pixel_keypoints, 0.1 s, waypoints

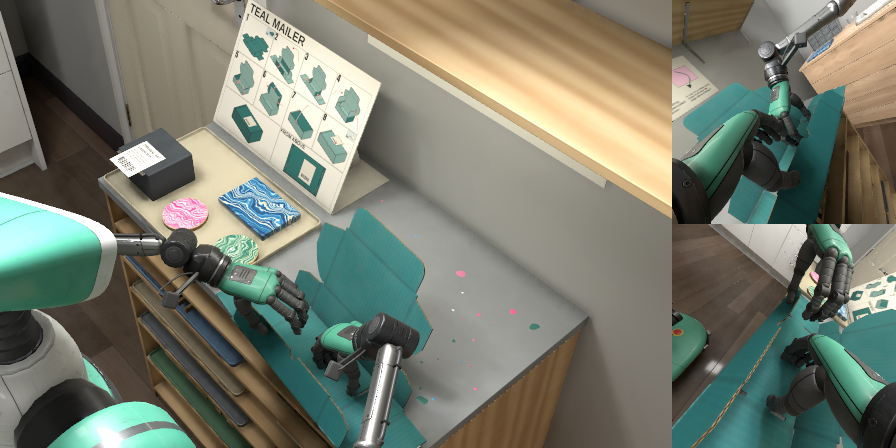R 2 262 1513, -4 73 68, -64 -54 55, 60, tips 16 9 124, 21 84 125, 3 84 124, -12 86 122, -27 88 109. L -98 180 1514, 42 74 53, -85 13 50, 57, tips 14 -11 124, 21 -82 125, 4 -83 125, -12 -84 121, -28 -86 109. Base. Camera 2083, 1 -71 -70

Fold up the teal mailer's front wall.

R504668505516757504485710506t499500500i500499500m501501501r500501500l500500501 L420583508432656508467653512t494501500r500499500l500499500 B500500500
